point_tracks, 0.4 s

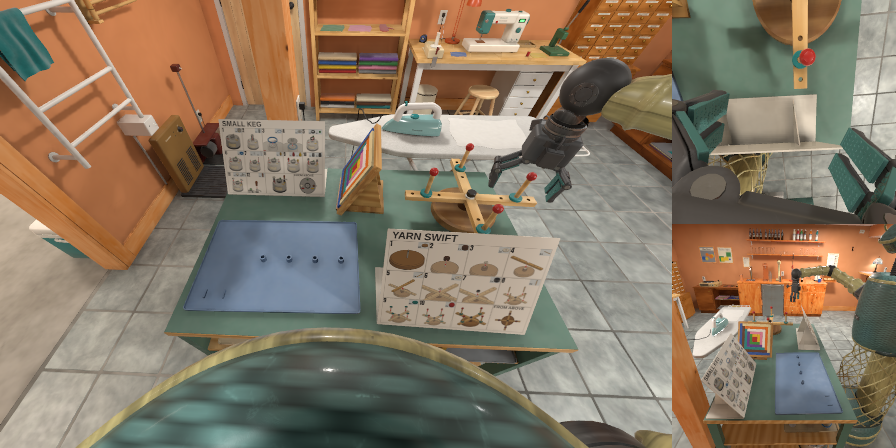R 442 -86 613, 0 64 77, 91 31 -26, 112. Base. Head 3 50. Camera 1565, 0 -64 -77
0: (549.9, 143.7, 0.521)
1: (488.4, 180.0, 0.630)
2: (548.5, 195.0, 0.596)
base: (0.000, 0.000, 0.000)
head: (0.057, 0.875)

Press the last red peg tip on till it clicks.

done
